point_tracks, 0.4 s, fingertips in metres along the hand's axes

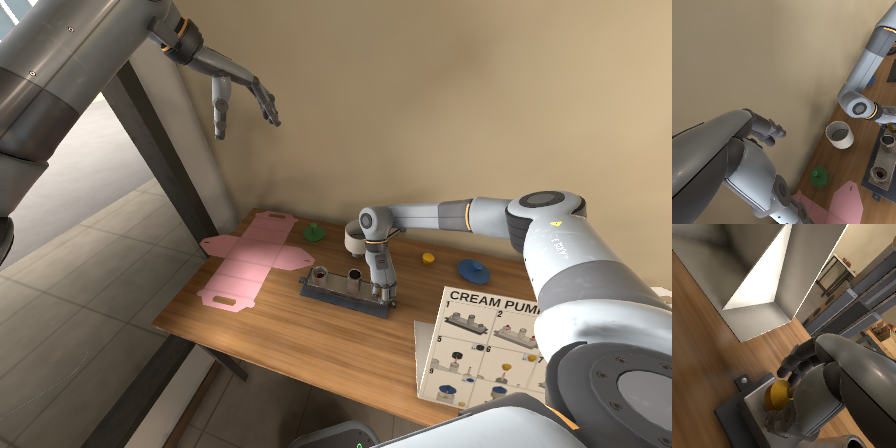R 139 196 679, 0 72 69, 15 69 -71, 43, tips 16 17 123, 26 77 124, 6 77 125, -13 40 67. L -180 -203 460, 1 73 69, -75 46 -48, 96, tips 17 13 122, 29 -106 123, 6 -107 125, -18 -107 121. Base. Camera 1504, 0 -73 -69
0: (387.6, 264.2, 0.595)
1: (378.0, 278.6, 0.701)
2: (384.2, 297.3, 0.656)
3 thumb: (0.016, 0.017, 0.123)
4 index: (0.026, 0.077, 0.124)
5 middle: (0.006, 0.077, 0.125)
6 ring: (-0.013, 0.040, 0.067)
10: (227.7, 51.0, 0.378)
11: (219.3, 131.8, 0.432)
12: (272.2, 117.7, 0.488)
13 thumb: (0.017, 0.013, 0.122)
14 index: (0.029, -0.106, 0.123)
15 middle: (0.006, -0.107, 0.125)
16 ring: (-0.018, -0.107, 0.121)
base: (0.000, 0.000, 0.000)

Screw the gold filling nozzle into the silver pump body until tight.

0: (386.6, 263.7, 0.596)
1: (371.3, 281.9, 0.692)
2: (390.1, 292.6, 0.666)
3 thumb: (0.016, 0.016, 0.123)
4 index: (0.026, 0.076, 0.124)
10: (227.6, 51.1, 0.378)
11: (219.2, 131.9, 0.432)
12: (272.2, 117.7, 0.488)
